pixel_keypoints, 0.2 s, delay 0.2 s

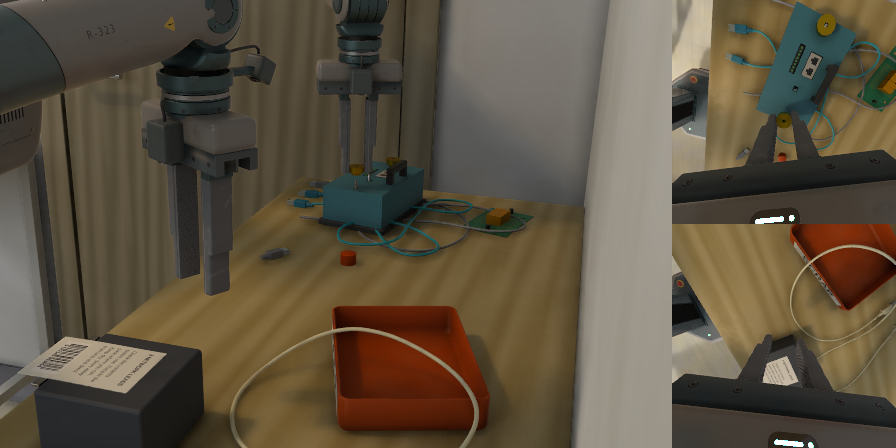R -134 48 814, -2 94 34, 67 27 -69, 42. L 34 -97 1320, -1 94 34, 100 -2 9, 25. Base. Camera 466, 2 -94 -34

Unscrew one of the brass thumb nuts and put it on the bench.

R362398500 L492309485503420482480419489 B500500500
